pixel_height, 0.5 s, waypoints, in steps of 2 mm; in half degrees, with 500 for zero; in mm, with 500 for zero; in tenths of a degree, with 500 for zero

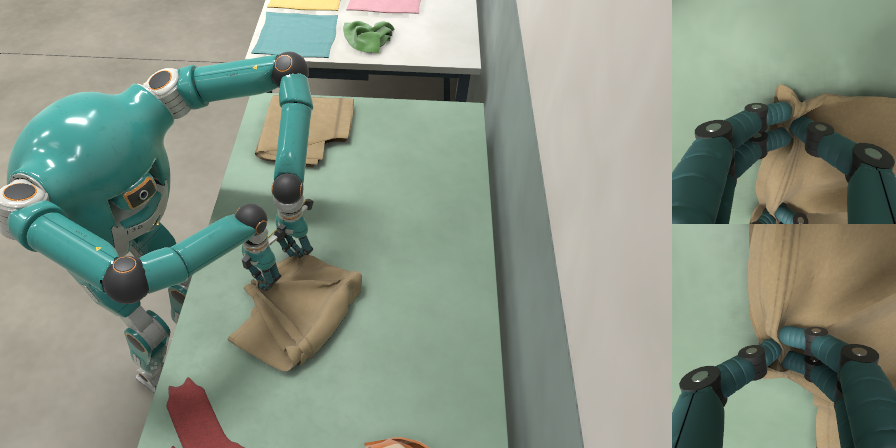R -215 1273 920, 0 100 0, 79 0 -62, 0, tips 0 -11 143, 12 5 144, -12 5 144. L -141 1275 1017, 0 100 1, 79 1 -61, 0, tips 0 14 143, 12 -2 144, -12 -1 142. Base. Camera 2099, -2 75 66, 100 3 0

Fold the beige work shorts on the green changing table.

R263276425500500500500t500524486i500484492m500483491 L296246424500500500500t500478488i500517491m500514493
